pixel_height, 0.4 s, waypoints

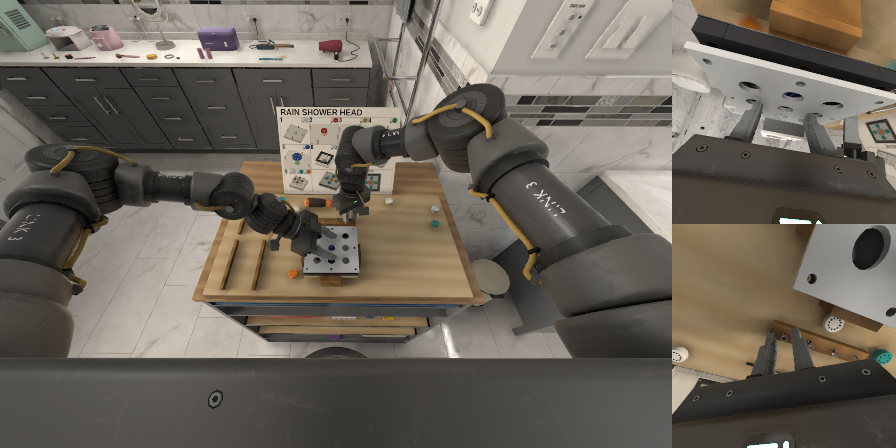R 47 602 458, 0 100 0, -84 0 -54, 21. L -12 552 320, 71 70 0, 0 0 100, 58. Base. Head 0 54. Camera 647, 0 81 58, 100 0 0

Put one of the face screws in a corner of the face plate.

R349217044500500500479 L330245094501500501490 B500500500
